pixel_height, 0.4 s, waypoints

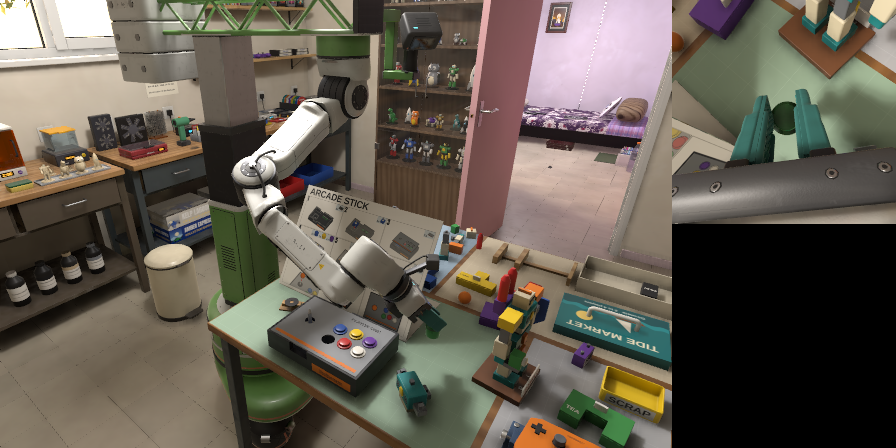R 204 564 702, 67 73 13, 20 0 -98, 23. Base. Camera 686, 0 43 90, 100 1 0

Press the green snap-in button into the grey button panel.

R399323145499559491477
